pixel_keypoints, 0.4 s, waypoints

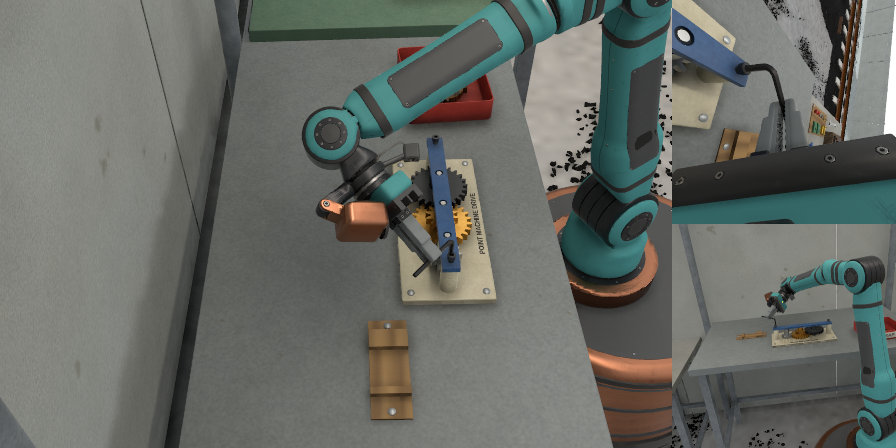R 137 44 1102, 65 76 -5, 33 -34 -88, 5. Camera 971, -4 -68 -73

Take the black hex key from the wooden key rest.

R539444494589540492595534496
